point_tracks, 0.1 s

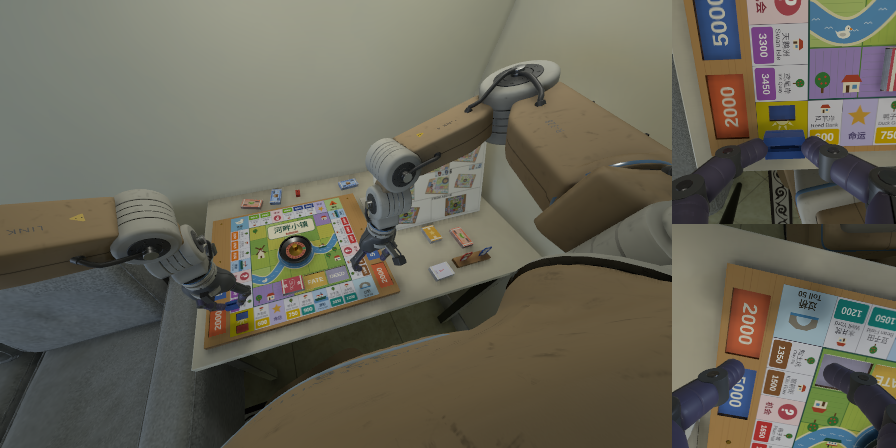R 96 103 605, -1 63 78, -90 34 -28, 58, tips 0 -37 146, 0 37 146. L -251 190 533, 0 63 78, 96 -22 18, 24, tips 0 21 145, 0 -20 146. Base. Camera 640, 0 -63 -78
0: (377.4, 234.9, 0.512)
1: (382.6, 255.6, 0.616)
2: (358.0, 266.7, 0.594)
3: (0.000, -0.037, 0.146)
4: (0.000, 0.037, 0.146)
10: (206.9, 281.2, 0.440)
11: (239.1, 300.1, 0.537)
12: (219.7, 305.4, 0.529)
13: (0.000, 0.021, 0.145)
14: (0.000, -0.020, 0.146)
base: (0.000, 0.000, 0.000)

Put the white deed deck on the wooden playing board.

0: (399.0, 228.9, 0.523)
1: (402.9, 254.4, 0.618)
2: (375.2, 256.3, 0.614)
10: (207.0, 281.2, 0.440)
11: (236.0, 300.9, 0.536)
12: (223.0, 304.5, 0.530)
13: (0.000, 0.011, 0.142)
14: (0.000, -0.005, 0.141)
